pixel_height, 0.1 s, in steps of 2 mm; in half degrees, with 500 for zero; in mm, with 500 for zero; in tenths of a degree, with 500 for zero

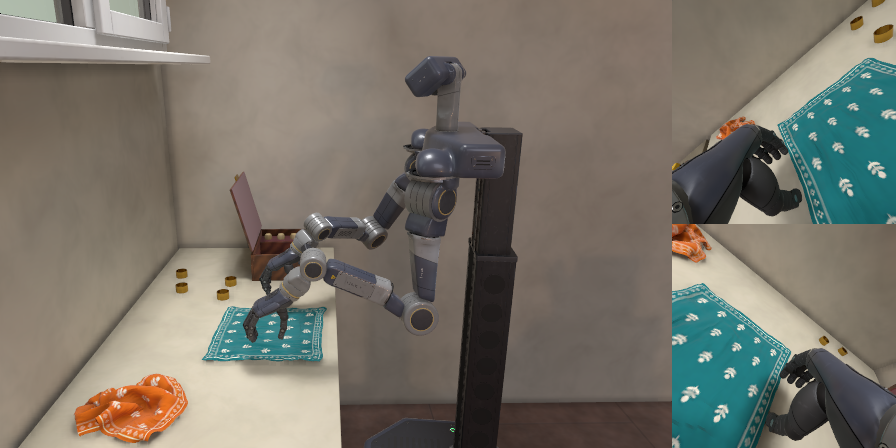R -177 667 1476, -4 100 -1, -100 -4 0, 52, tips 15 13 124, 21 81 125, 4 81 125, -12 81 122, -28 83 109. L -177 668 1204, -4 100 1, 100 4 -1, 52, tips 15 -13 125, 21 -80 125, 4 -80 126, -13 -80 122, -28 -83 109. Base. Camera 1542, 0 29 96, 100 0 0

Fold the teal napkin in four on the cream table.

R275292433501501498501t500500500i500500500r500500500l500500500 L263335433499500498501t500500500i500500501m500500500r500500500l500500500 B500500500
